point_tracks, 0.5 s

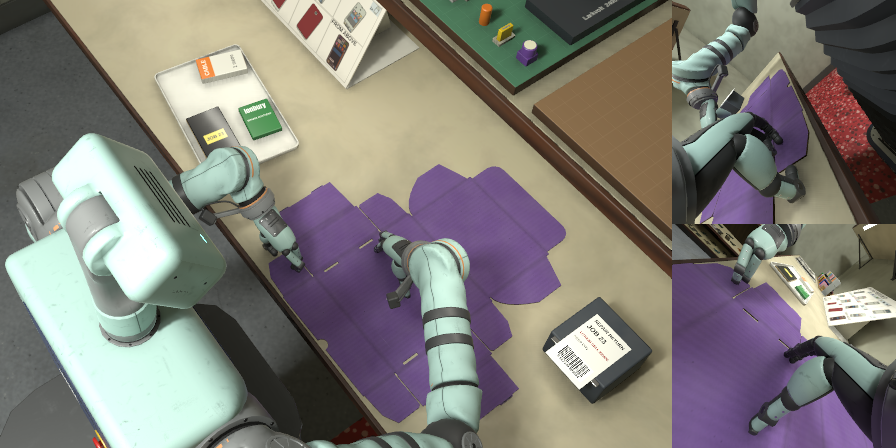R 100 81 1476, -1 49 87, -45 -78 43, 81, tips 13 -10 103, 18 89 104, 4 90 105. L -91 68 1499, 10 59 80, -75 -48 45, 22, tips 13 -16 90, 13 -63 92, 5 -37 63. Base. Camera 1312, 0 -52 -85
0: (397.5, 236.3, 1.372)
1: (406.1, 292.3, 1.455)
2: (378.5, 246.3, 1.498)
3: (0.013, -0.010, 0.103)
4: (0.018, 0.089, 0.104)
5: (0.004, 0.090, 0.105)
10: (273.2, 221.5, 1.403)
11: (275.7, 255.5, 1.508)
12: (292.5, 267.2, 1.490)
13: (0.013, -0.016, 0.090)
14: (0.013, -0.063, 0.092)
15: (0.005, -0.037, 0.063)
base: (0.000, 0.000, 0.000)

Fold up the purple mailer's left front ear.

0: (396.8, 238.7, 1.380)
1: (403.9, 292.9, 1.464)
2: (379.0, 250.7, 1.504)
3: (0.019, -0.003, 0.106)
5: (0.002, 0.088, 0.106)
10: (276.8, 225.1, 1.401)
11: (279.1, 259.0, 1.506)
12: (296.0, 270.8, 1.488)
13: (0.013, -0.015, 0.090)
